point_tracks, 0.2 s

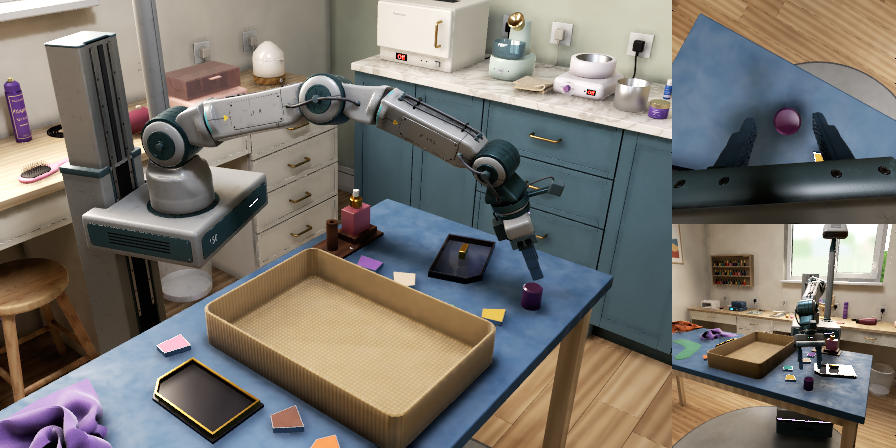R 380 77 1340, 41 83 37, -12 45 -88, 60. Base. Camera 783, -1 -89 -46
0: (513.0, 210.5, 1.295)
1: (530.2, 252.7, 1.375)
2: (535.8, 273.6, 1.304)
base: (0.000, 0.000, 0.000)

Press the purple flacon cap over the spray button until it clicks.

0: (513.3, 218.4, 1.301)
1: (531.1, 259.8, 1.380)
2: (536.7, 281.0, 1.309)
